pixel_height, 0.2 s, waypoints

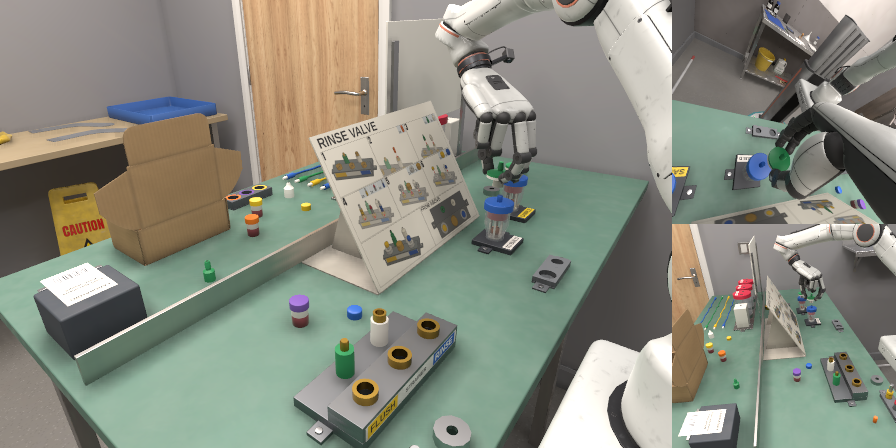R 316 284 842, -1 100 -2, 36 -2 -93, 39, tips 21 35 176, 34 96 178, 9 95 177, -14 60 80, -31 60 72. Base. Camera 452, -1 42 91, 100 3 0

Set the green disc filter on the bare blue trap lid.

R499169166501500499486t502516497i499490498m500494499r500500500l501499500 B501500500
